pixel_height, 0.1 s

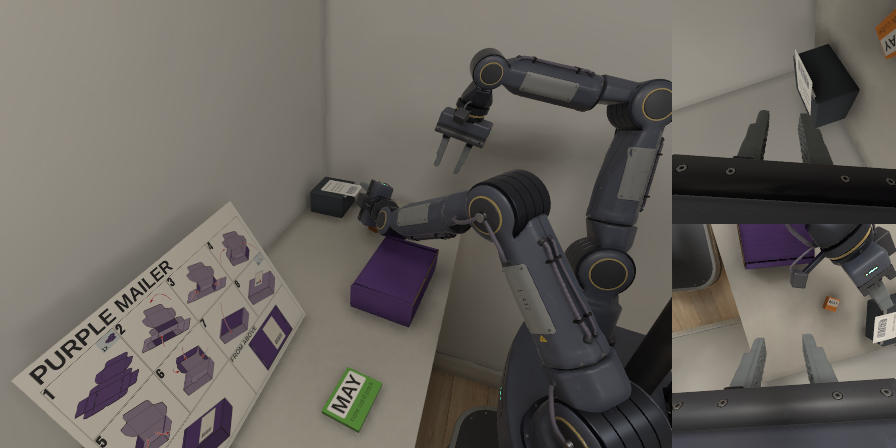R 267 367 828, -19 98 10, -87 -21 44, 38. L 75 494 925, -28 16 95, -31 92 -24, 30. Base. Camera 628, 0 54 84, 100 0 0

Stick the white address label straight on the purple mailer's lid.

R447163261 L359194106502492470500 B500500500
